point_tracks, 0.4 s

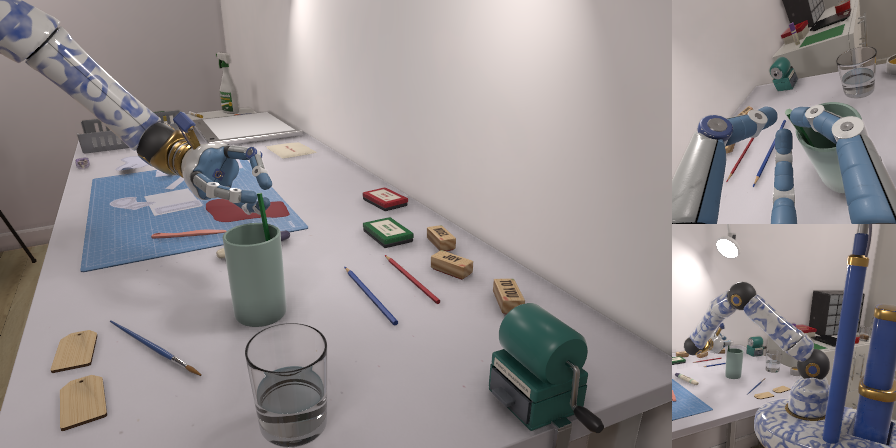R -111 -43 733, 75 36 -56, -44 90 -2, 15, tips 0 -16 146, 13 8 147, -13 8 147. Camera 406, -4 -92 -39
0: (205.0, 167.2, 0.801)
1: (262.0, 181.1, 0.734)
2: (250.7, 203.6, 0.733)
3: (0.000, -0.016, 0.146)
4: (0.013, 0.008, 0.147)
5: (-0.013, 0.008, 0.147)

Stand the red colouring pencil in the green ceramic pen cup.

0: (222.8, 133.4, 0.800)
1: (281.8, 158.1, 0.742)
2: (269.2, 181.0, 0.749)
3: (0.000, -0.017, 0.146)
4: (0.014, 0.009, 0.147)
5: (-0.015, 0.009, 0.147)
